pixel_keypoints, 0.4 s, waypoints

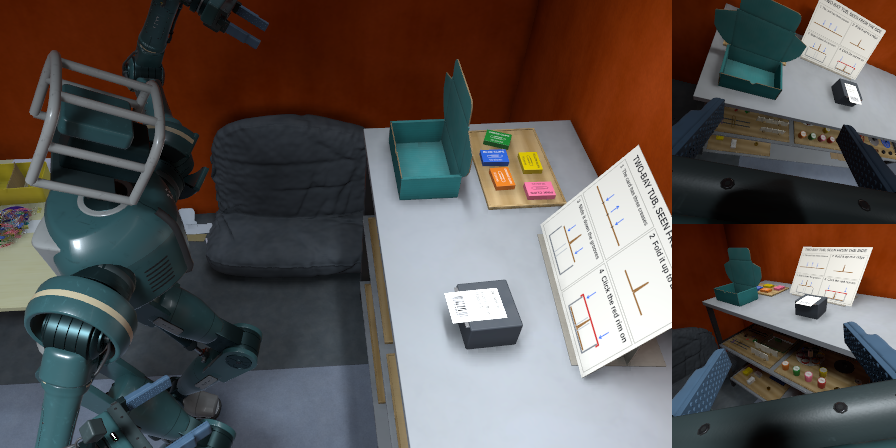R -237 282 984, 75 -41 52, 66 42 -62, 110. L -172 -423 1414, 85 46 26, -6 57 -82, 110. Base. Camera 1972, 0 -67 -74

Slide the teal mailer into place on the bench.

L384175508428229521433210496
